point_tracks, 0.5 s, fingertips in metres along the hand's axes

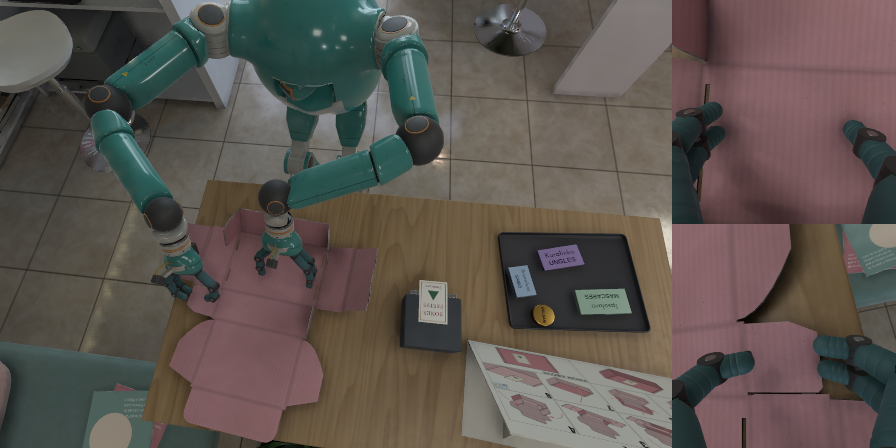R -329 178 887, 11 84 53, -94 -9 34, 47, tips 0 -32 130, 12 30 130, -12 35 132. L -121 122 895, -1 75 66, -97 -16 16, 105, tips 0 62 146, 12 -61 147, -12 -61 147. Base. Camera 891, -5 -37 -93
0: (180.9, 257.6, 0.823)
1: (208.8, 299.8, 0.875)
2: (186.0, 295.3, 0.898)
3 thumb: (0.000, -0.032, 0.130)
4 index: (0.012, 0.030, 0.130)
5 middle: (-0.012, 0.035, 0.132)
10: (280.5, 237.9, 0.815)
11: (260.4, 269.2, 0.905)
12: (310.0, 278.5, 0.884)
13 thumb: (0.000, 0.062, 0.146)
14 index: (0.012, -0.061, 0.147)
15 middle: (-0.012, -0.061, 0.147)
base: (0.000, 0.000, 0.000)

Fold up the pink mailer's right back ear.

0: (186.2, 257.2, 0.799)
1: (209.9, 300.0, 0.858)
2: (185.9, 294.7, 0.873)
4 index: (0.012, 0.030, 0.131)
5 middle: (-0.012, 0.025, 0.129)
10: (280.7, 239.9, 0.826)
11: (261.9, 270.4, 0.918)
12: (311.3, 279.5, 0.894)
13 thumb: (0.000, 0.063, 0.146)
